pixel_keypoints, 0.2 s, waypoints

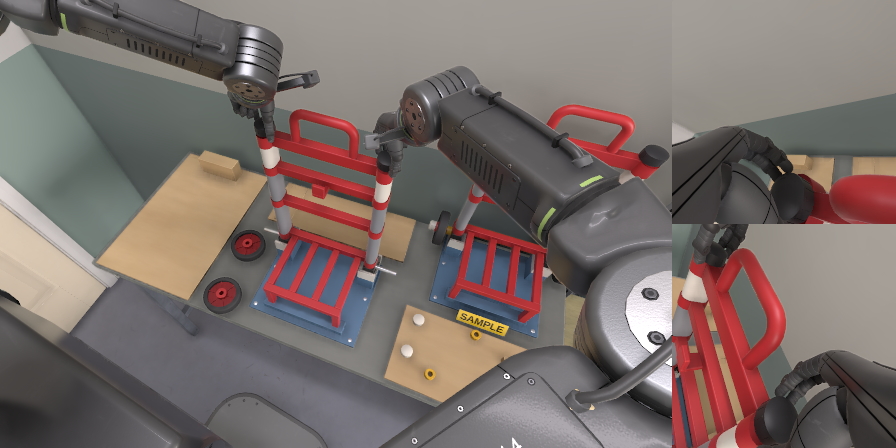R 87 -108 603, 1 58 82, -22 -80 56, 44, tips 13 11 104, 20 67 105, 6 67 105, -8 34 55, -18 32 51. L -130 -180 652, 0 57 82, 39 76 -53, 48, tips 13 -7 104, 20 -68 105, 6 -67 105, -8 -34 55, -18 -33 50. Base. Camera 890, 0 -56 -83

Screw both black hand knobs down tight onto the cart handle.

R561312497563422502539386497t500499500i500499500m500499500r500500499l500500500 L416259496440364505418339490t500497500i500500500m500500500r500500500l500500500 B500500499
